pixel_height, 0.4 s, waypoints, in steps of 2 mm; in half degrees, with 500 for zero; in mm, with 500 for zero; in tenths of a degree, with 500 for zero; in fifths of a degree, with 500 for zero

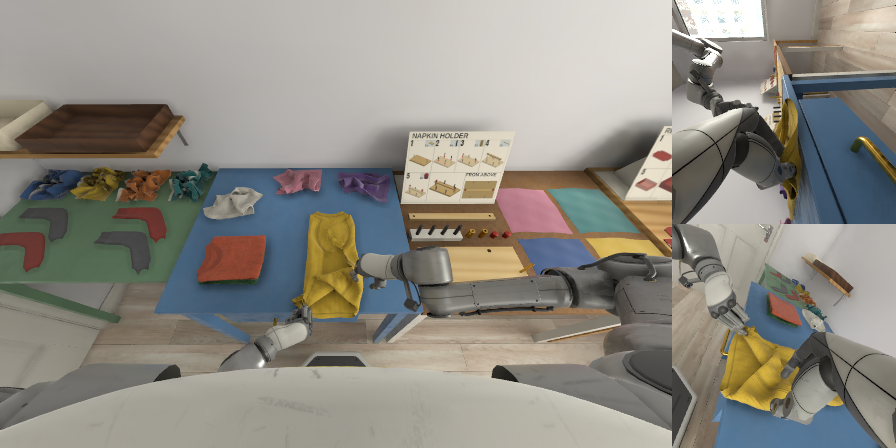R 84 639 248, -8 100 2, -90 -8 43, 20, tips 14 26 134, 17 76 135, 7 47 80, -11 43 71. L -102 720 196, 7 53 84, -98 19 -4, 0, tips 17 -41 134, 18 -57 135, 7 -49 67, -11 -46 61. Base. Head 0 54. Camera 1529, 0 81 59, 100 0 0

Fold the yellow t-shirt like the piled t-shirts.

R350286428498512494494t500503500i499498500m500500501r500500501 L302308404t502484494i503514494m500500500r500501500 B500500500
